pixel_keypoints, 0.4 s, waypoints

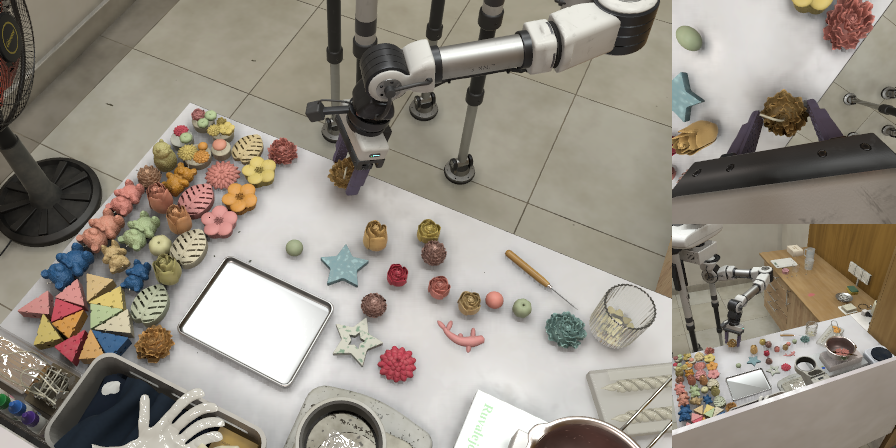R 18 -89 1116, -24 58 78, -30 -80 51, 63. Camera 1681, -2 -53 -85

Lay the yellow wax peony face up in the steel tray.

R511342423503450429484399427
